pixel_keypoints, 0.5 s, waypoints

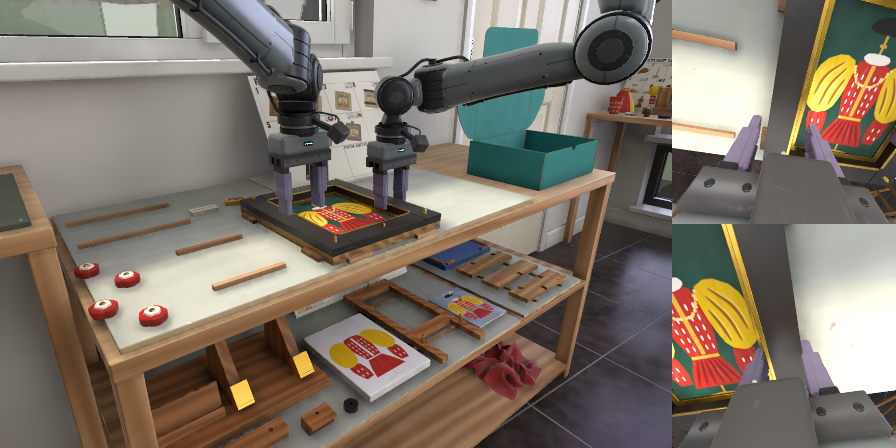R 112 -49 909, 1 93 36, 79 -23 57, 43. L -59 -37 770, 1 93 36, 79 -23 57, 57. Base. Camera 326, -1 -93 -36

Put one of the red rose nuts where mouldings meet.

R555377499539470496566459505 L463364500 B500500500
